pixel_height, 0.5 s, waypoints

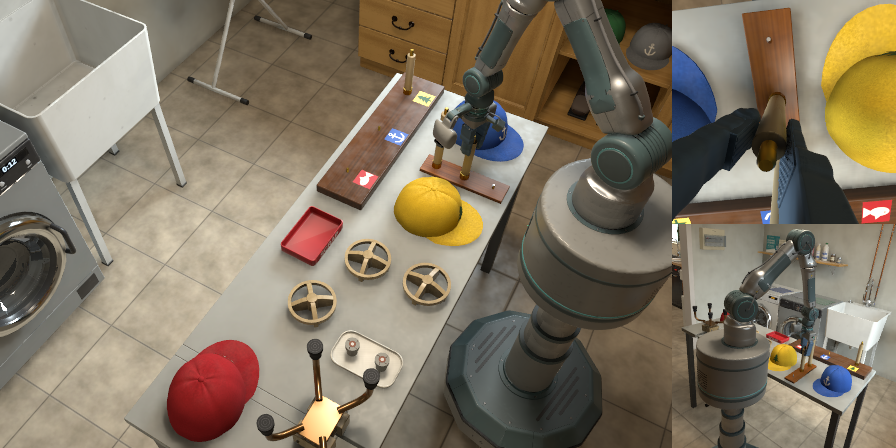R 362 1287 1243, 0 100 -1, -80 0 -60, 24. Base. Camera 1422, 0 80 61, 100 0 0

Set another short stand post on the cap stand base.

R468141163500500500476 B500500500
